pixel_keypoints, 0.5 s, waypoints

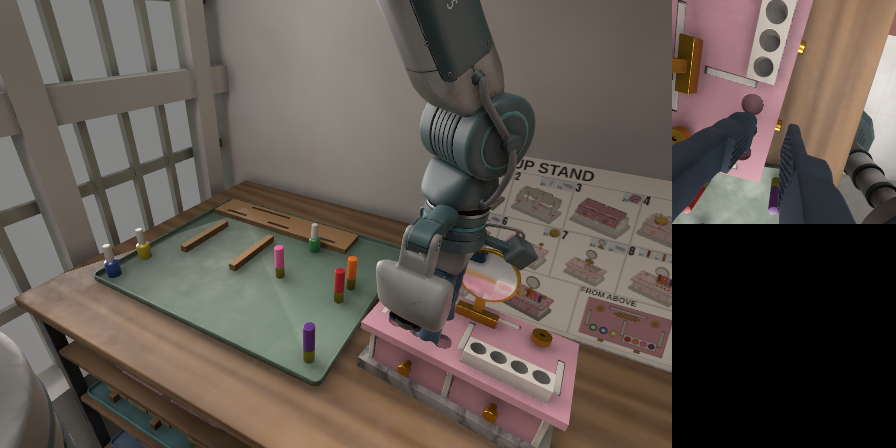R 116 129 464, -4 87 49, -57 39 -73, 28. Base. Camera 483, 4 -87 -49

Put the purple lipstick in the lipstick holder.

R479520642487614620467643629 B500500500
